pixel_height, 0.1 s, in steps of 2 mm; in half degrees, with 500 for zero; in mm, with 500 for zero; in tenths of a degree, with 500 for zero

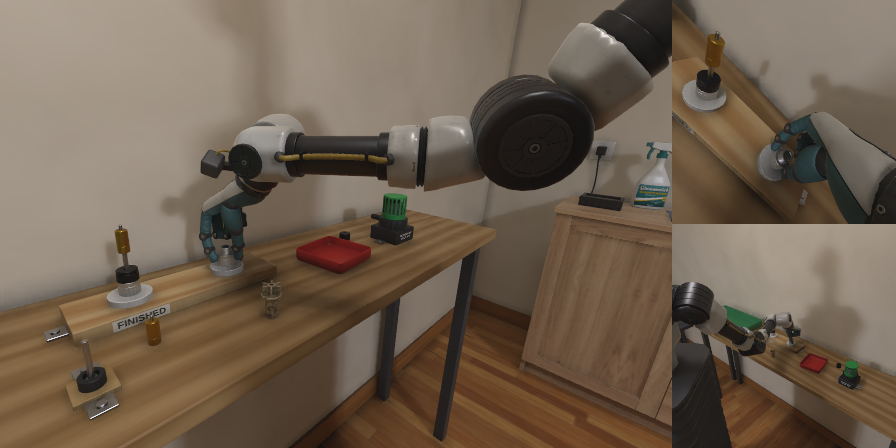R -182 219 528, 0 100 0, -86 0 51, 2, tips -1 35 124, 30 59 125, 6 44 70, -10 42 62, -21 41 56. Base. Camera 1068, 1 28 96, 100 -4 0

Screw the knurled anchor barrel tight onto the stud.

R225253425500500500498t513511498i493487496m500500499r500500500l500500500
